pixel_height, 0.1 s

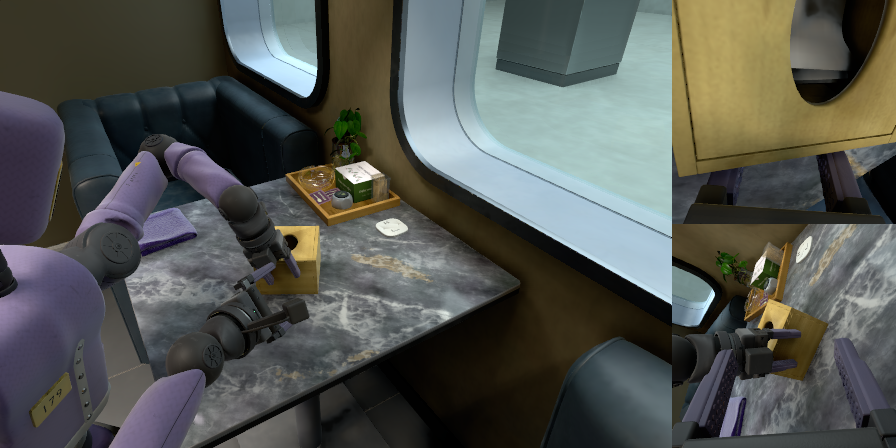R -92 443 506, 43 20 88, 49 77 -42, 68. L -115 545 676, 32 94 10, 95 -32 -2, 44. Camera 605, -1 54 84, 100 2 0

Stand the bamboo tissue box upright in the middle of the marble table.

R279292162 L282268060500500500500
